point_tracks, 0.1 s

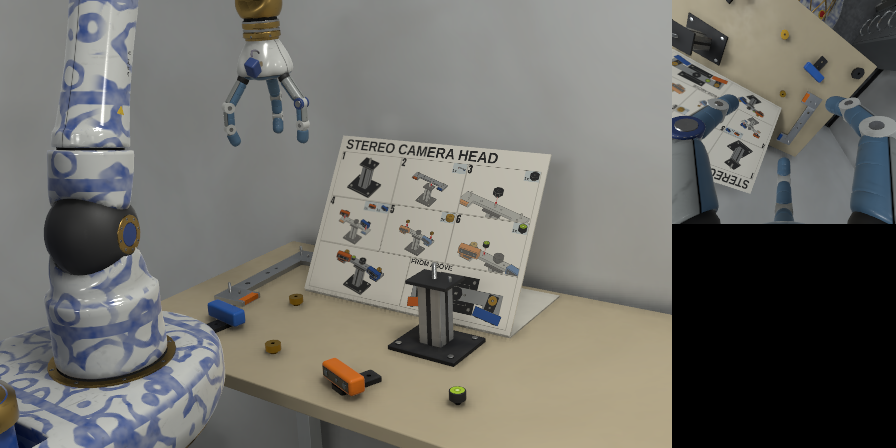R -106 -150 1395, 7 95 29, -80 -12 59, 107, tips 0 -64 147, 52 30 147, -52 30 147. Base. Camera 603, -7 -95 -30
0: (263.0, 56.4, 1.360)
1: (300.4, 133.2, 1.358)
2: (241.4, 128.9, 1.432)
3: (0.000, -0.064, 0.147)
4: (0.052, 0.030, 0.147)
5: (-0.052, 0.030, 0.147)
base: (0.000, 0.000, 0.000)

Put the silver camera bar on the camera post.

0: (259.1, 74.8, 1.420)
1: (291.3, 148.0, 1.425)
2: (242.0, 143.3, 1.489)
3: (0.000, -0.057, 0.147)
4: (0.043, 0.025, 0.147)
5: (-0.043, 0.025, 0.147)
